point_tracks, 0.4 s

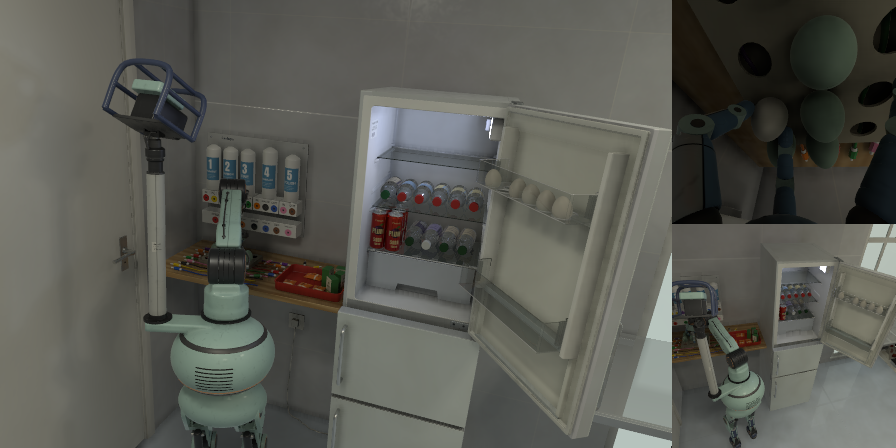R -509 110 2363, -23 83 50, -88 5 -47, 95, tips 0 -45 147, 97 56 127, -7 6 147. Base. Camera 925, 7 -95 -31
0: (230.9, 225.1, 2.303)
1: (239.6, 245.2, 2.391)
2: (215.8, 246.9, 2.336)
3: (0.000, -0.045, 0.147)
4: (0.097, 0.056, 0.127)
5: (-0.007, 0.006, 0.147)
base: (0.000, 0.000, 0.000)

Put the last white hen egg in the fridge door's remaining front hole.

0: (230.8, 221.0, 2.296)
1: (237.9, 241.5, 2.380)
2: (217.2, 242.9, 2.333)
3: (0.000, -0.034, 0.145)
4: (0.098, 0.056, 0.126)
5: (-0.004, -0.001, 0.144)
